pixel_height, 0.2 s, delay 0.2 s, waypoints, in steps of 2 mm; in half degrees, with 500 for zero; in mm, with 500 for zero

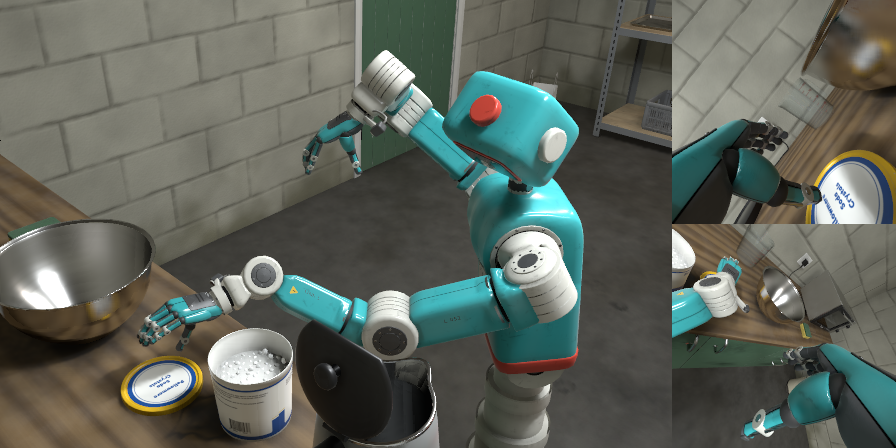R -8 439 942, -1 100 0, -100 -1 4, 63, tips 10 -8 81, 14 69 82, 3 70 83, -8 70 80, -19 69 68. L -251 608 740, -56 77 -31, 65 64 40, 53, tips 10 1 82, 14 -62 83, 3 -63 83, -8 -63 81, -19 -64 70. Camera 1585, 0 49 87, 100 1 0

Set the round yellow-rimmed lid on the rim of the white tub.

R332169573500500500500 L155359475493502496471t501477497i500515499m500512499r500513500l501512502
